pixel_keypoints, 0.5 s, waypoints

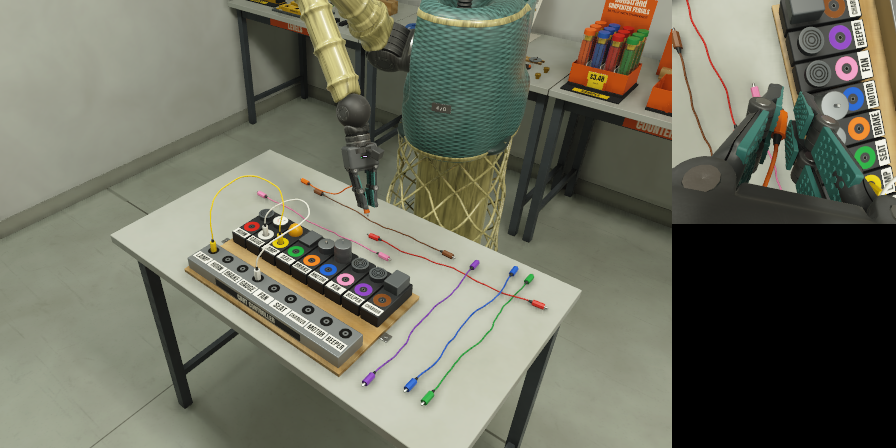R 81 -61 1480, 16 96 24, -93 23 -28, 14. Base. Camera 1034, -1 -80 -60

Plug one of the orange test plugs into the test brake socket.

R494435419499494452491494459 B500500500
